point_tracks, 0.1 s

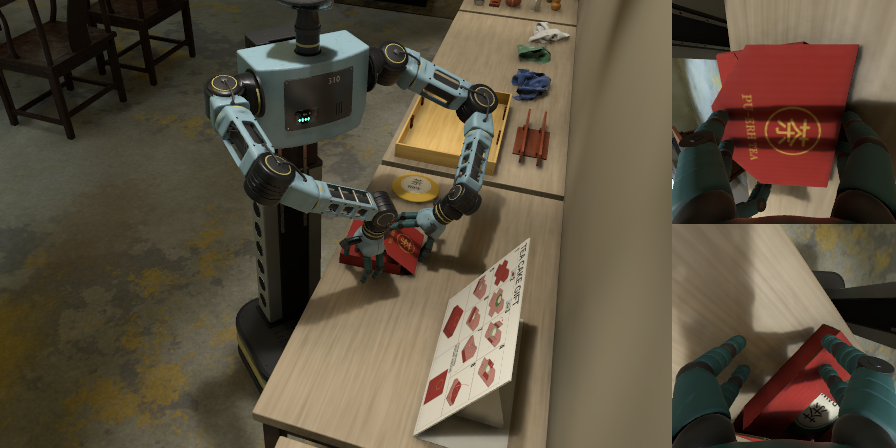R 67 107 1646, -20 65 73, -47 -72 51, 78, tips 19 -47 131, 19 47 131, -19 48 131, -19 -47 131. L 196 44 1705, -62 49 62, 74 63 24, 112, tips 19 67 130, 19 -66 131, -19 -66 131, -19 68 130. Base. Camera 1157, 2 -78 -63
0: (370.4, 234.3, 1.559)
1: (368.7, 276.4, 1.621)
2: (351.0, 249.2, 1.671)
3: (0.019, -0.047, 0.131)
4: (0.019, 0.047, 0.131)
5: (-0.019, 0.048, 0.131)
6: (-0.019, -0.047, 0.131)
10: (435.3, 217.5, 1.631)
11: (421.2, 253.2, 1.720)
12: (387.8, 223.9, 1.689)
13: (0.019, 0.067, 0.130)
14: (0.019, -0.066, 0.131)
15: (-0.019, -0.066, 0.131)
16: (-0.019, 0.068, 0.130)
base: (0.000, 0.000, 0.000)

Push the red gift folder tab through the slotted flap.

0: (370.0, 235.4, 1.563)
1: (368.5, 278.1, 1.621)
2: (351.1, 251.6, 1.674)
5: (-0.019, 0.024, 0.131)
10: (428.8, 214.1, 1.630)
11: (418.3, 251.1, 1.718)
12: (382.7, 223.4, 1.693)
13: (0.019, 0.066, 0.131)
15: (-0.019, -0.065, 0.130)
16: (-0.019, 0.066, 0.131)
